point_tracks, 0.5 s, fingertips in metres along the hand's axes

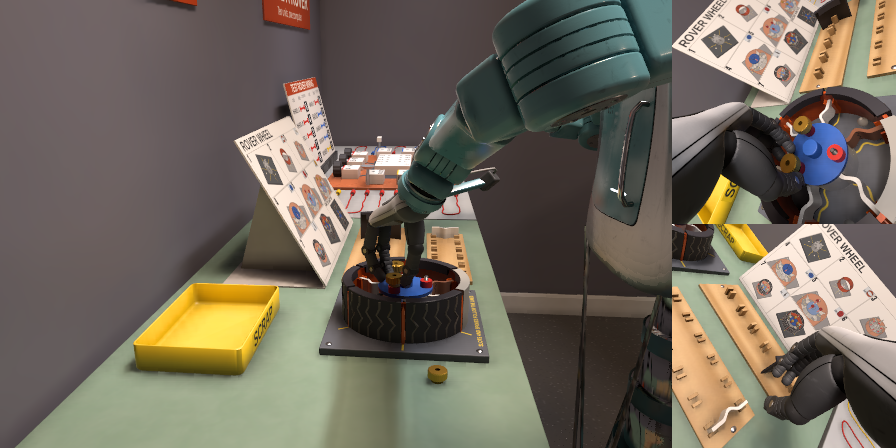R 212 -79 1273, 2 96 27, -98 8 -20, 24, tips 15 27 124, 24 66 125, 6 66 125. L 87 74 860, 2 96 27, 66 19 -73, 25, tips 15 -27 124, 24 -67 125, 6 -67 125. Base. Camera 387, -2 -96 -27
0: (434.0, 130.9, 1.240)
1: (442.3, 185.8, 1.277)
2: (423.1, 187.2, 1.269)
3 thumb: (0.015, 0.027, 0.124)
4 index: (0.024, 0.066, 0.125)
5 middle: (0.006, 0.066, 0.125)
10: (394.7, 193.6, 0.828)
11: (405.8, 277.6, 0.843)
12: (383.3, 270.0, 0.876)
13 thumb: (0.015, -0.027, 0.124)
14 index: (0.024, -0.067, 0.125)
15 middle: (0.006, -0.067, 0.125)
base: (0.000, 0.000, 0.000)

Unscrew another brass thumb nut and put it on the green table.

0: (434.0, 130.8, 1.240)
1: (442.3, 185.7, 1.277)
2: (423.1, 187.1, 1.269)
10: (393.1, 193.2, 0.826)
11: (397.5, 278.9, 0.837)
12: (388.6, 267.9, 0.881)
13 thumb: (0.015, -0.026, 0.124)
15 middle: (0.006, -0.068, 0.125)
